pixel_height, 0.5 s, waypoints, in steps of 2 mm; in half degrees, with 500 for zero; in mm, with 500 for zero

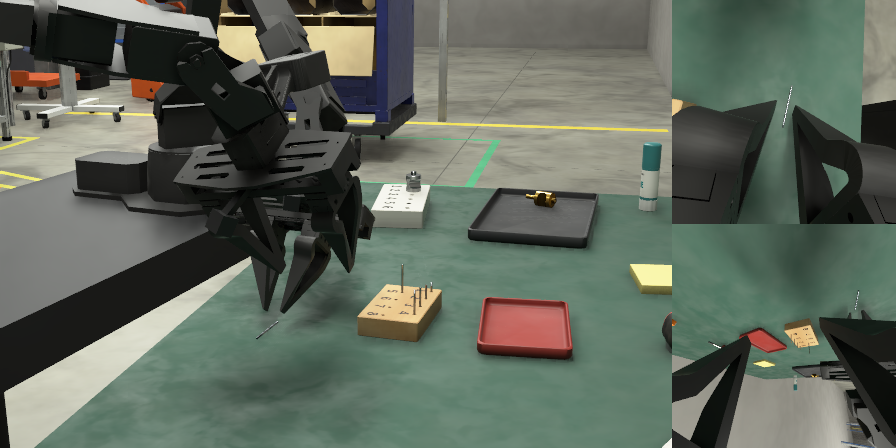R -22 227 745, 39 85 35, -84 17 51, 66. L -61 315 884, -22 83 -52, -93 -1 37, 17. Camera 1162, 0 26 97, 100 1 0

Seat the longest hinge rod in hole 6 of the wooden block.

R311255467500500500500 L272312417500500500500
